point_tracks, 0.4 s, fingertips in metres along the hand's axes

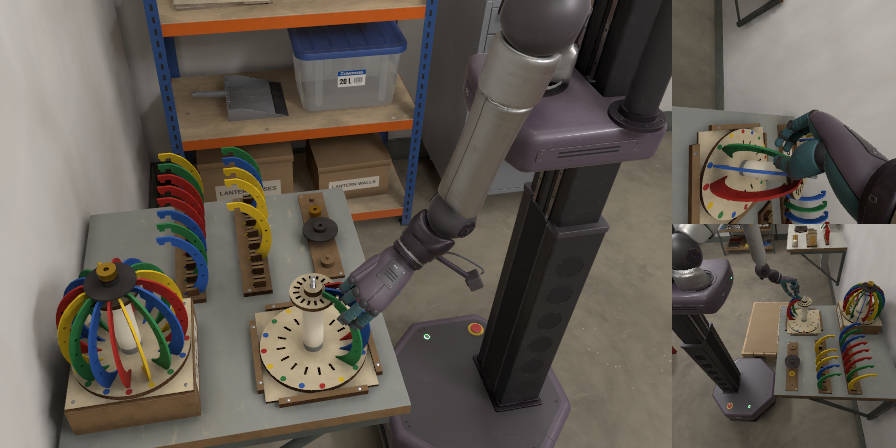R 31 149 1066, -48 46 75, -54 52 -67, 11, tips 15 35 125, 25 61 125, 6 61 125, -10 38 60, -21 40 55. Base. Camera 991, 1 -74 -67
0: (392.5, 284.0, 0.977)
1: (358.2, 306.3, 1.077)
2: (348.5, 317.7, 1.056)
3 thumb: (0.015, 0.035, 0.125)
4 index: (0.025, 0.061, 0.125)
5 middle: (0.006, 0.061, 0.125)
6 ring: (-0.010, 0.038, 0.060)
7 little: (-0.021, 0.040, 0.055)
base: (0.000, 0.000, 0.000)

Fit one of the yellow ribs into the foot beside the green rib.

0: (370.4, 224.2, 1.003)
1: (337.3, 252.5, 1.101)
2: (327.2, 265.8, 1.074)
3 thumb: (0.015, 0.030, 0.125)
4 index: (0.024, 0.063, 0.125)
5 middle: (0.006, 0.063, 0.125)
6 ring: (-0.010, 0.039, 0.064)
7 little: (-0.021, 0.040, 0.059)
